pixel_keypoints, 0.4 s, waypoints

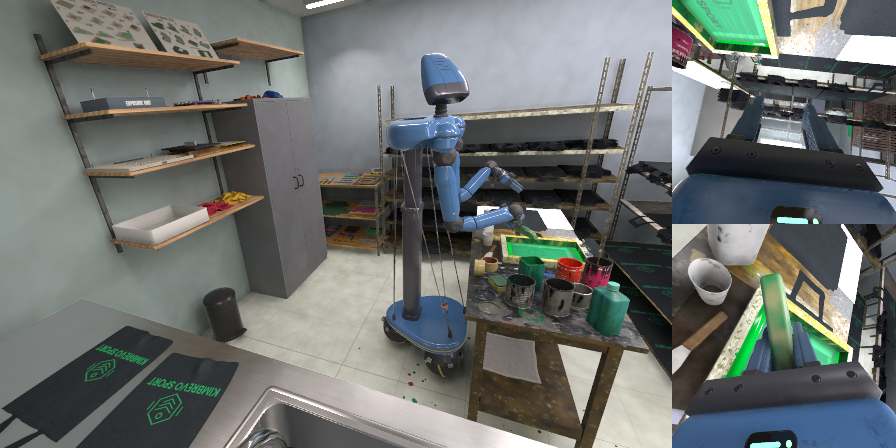R 1042 11 1773, 46 34 82, 73 -67 -13, 26. L 1155 -220 1906, 71 68 -21, 56 -35 75, 55. Base. Camera 909, -9 -93 -36

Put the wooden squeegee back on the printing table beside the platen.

R675497494675507495676502498 L666432490682450493678456484
